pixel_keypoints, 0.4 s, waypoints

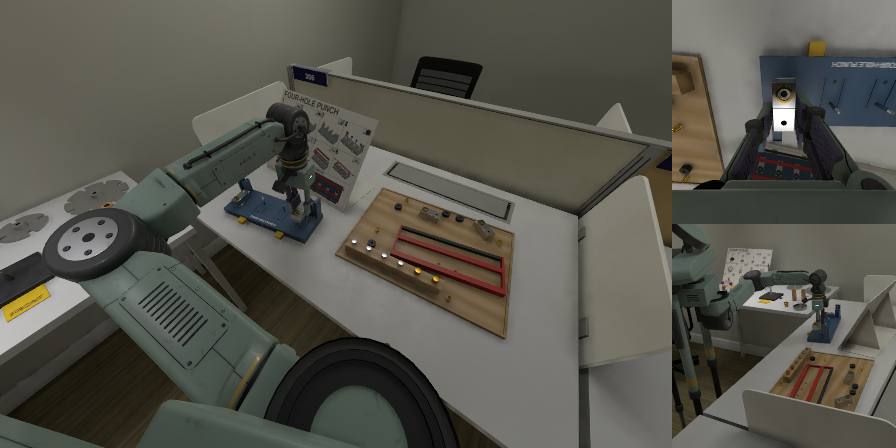R -101 -49 656, 0 67 74, -91 -31 28, 26. Base. Head 12 48. Camera 543, 0 -67 -74

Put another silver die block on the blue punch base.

R460429515470481515460475511 B500500500
